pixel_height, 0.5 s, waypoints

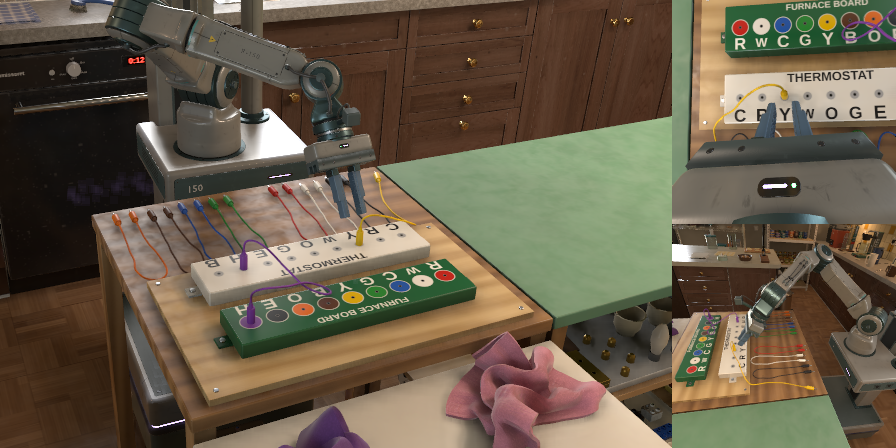R 62 680 1272, 27 83 -49, -87 0 -49, 22. Base. Camera 770, 2 49 87, 100 -5 0

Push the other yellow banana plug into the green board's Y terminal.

R358175112542509517500 B500500500
